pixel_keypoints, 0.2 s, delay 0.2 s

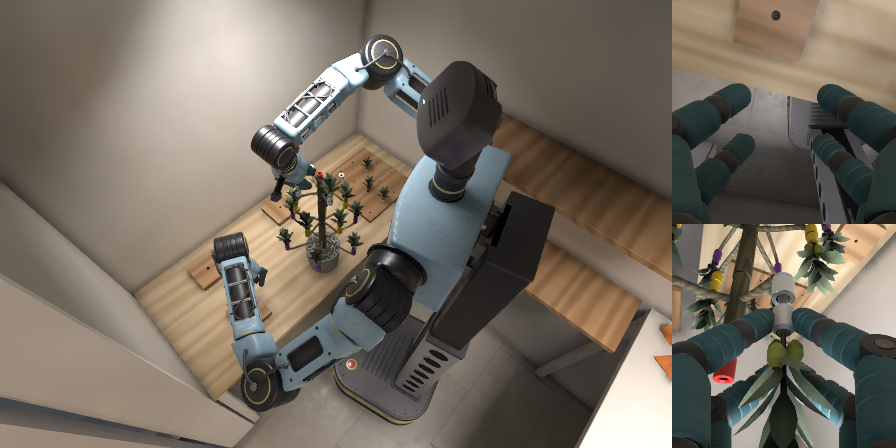R -96 -117 955, 14 17 98, -94 -29 18, 7, tips 18 -12 131, 19 11 131, -19 7 129, -19 -5 128. L -241 179 1029, -1 56 83, 50 -72 48, 39, tips 19 28 131, 19 -28 131, -19 -28 131, -19 28 131. Base. Camera 1201, 1 -56 -83

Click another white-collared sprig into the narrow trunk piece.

R451416516466438514460435513t500510496i502481490m500489495r500511495 L405565501421579502406608498t500500500i500500501m500500501r500500500 B500500500
